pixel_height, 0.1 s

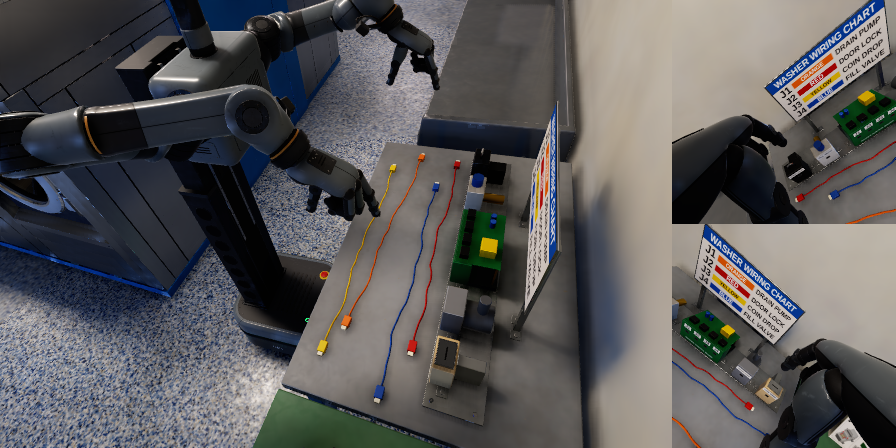R -47 467 446, 0 100 -1, 95 0 -30, 68, tips 17 -12 122, 29 102 125, 6 44 76, -13 40 67. L 132 474 866, 0 100 1, -95 0 30, 68, tips 17 12 122, 29 -102 125, 6 -44 75, -13 -40 67. Camera 844, -9 74 66, 99 13 0

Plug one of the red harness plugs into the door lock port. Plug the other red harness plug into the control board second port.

R348220356497501500482t500512501i499487500m500500500r500500500 L418086349503499499482t500488501i499513500m500500500r500500500
